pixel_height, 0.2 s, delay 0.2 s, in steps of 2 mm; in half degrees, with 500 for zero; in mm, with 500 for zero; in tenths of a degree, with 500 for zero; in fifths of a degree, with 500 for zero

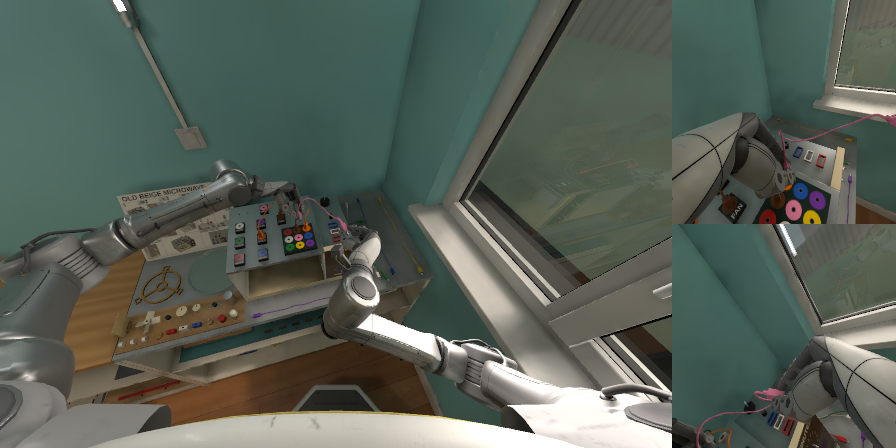R 33 475 391, -45 40 79, 87 0 50, 2, tips 16 37 134, 18 60 136, 7 49 68, -11 47 60. L -120 522 502, 42 87 -24, -50 0 -87, 0, tips 17 -39 134, 17 -61 135, 7 -48 68, -11 -47 60. Base. Head 0 49. Camera 1636, 0 75 66, 100 0 0

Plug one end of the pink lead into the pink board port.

R339239558490500494498t499515495i502486495m500500500r500500500 L297212557500500500501t503471487i506530485m500500500r500501500 B500500500 E499500
